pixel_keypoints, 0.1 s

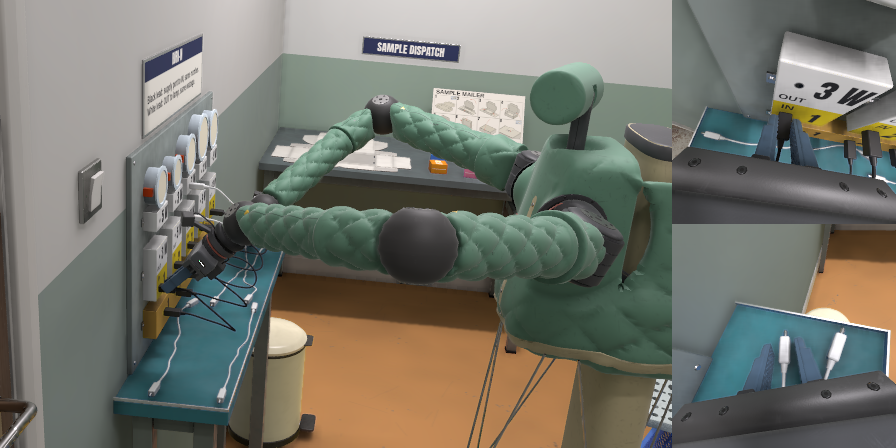R -263 54 2294, -34 43 84, 91 -6 40, 28. L -337 122 1617, -77 59 25, 7 -32 95, 17. Base. Camera 1591, 8 -94 -33

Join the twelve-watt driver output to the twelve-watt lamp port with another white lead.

R419500500406526502411525497 L377536500338580503332594497 B500500500
